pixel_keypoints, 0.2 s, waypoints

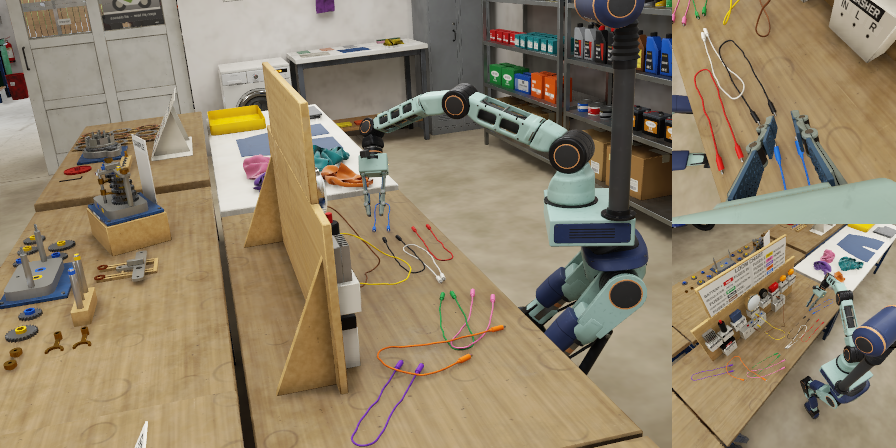R 127 -48 2317, 2 97 -25, -99 5 14, 28. Base. Camera 855, -10 -93 -34

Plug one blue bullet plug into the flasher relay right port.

R537425500545476500530477500 B509477500
